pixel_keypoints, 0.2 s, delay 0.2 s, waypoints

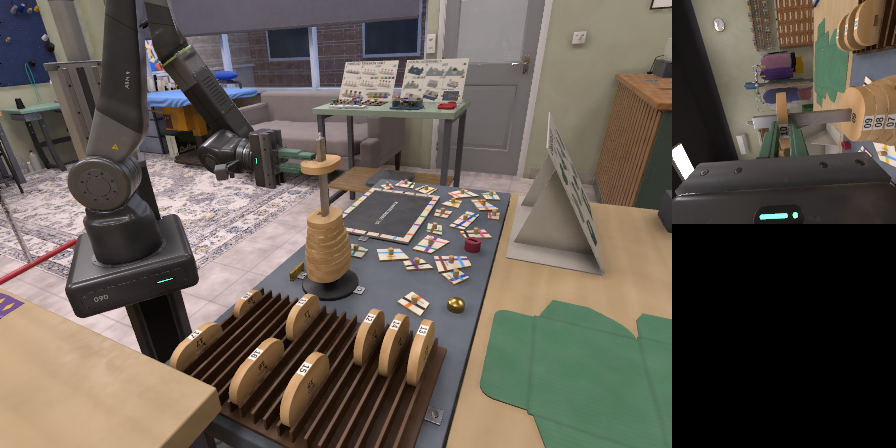R -52 -117 720, 89 16 -43, 5 90 43, 13. Base. Camera 464, -5 -90 -43

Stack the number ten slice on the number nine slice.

R426444535474447542476461534 B501500500
